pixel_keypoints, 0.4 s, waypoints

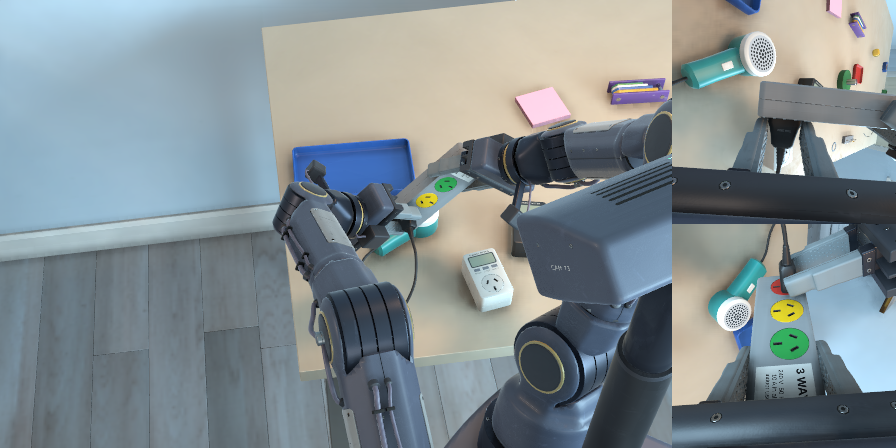R 174 -71 1542, -63 12 77, -76 -30 -58, 58. L 105 -5 1565, 67 4 74, 62 -57 -53, 30. Camera 1373, -4 -61 -79

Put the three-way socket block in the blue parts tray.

R674409500629441498597419501 L517492496572492503564503492
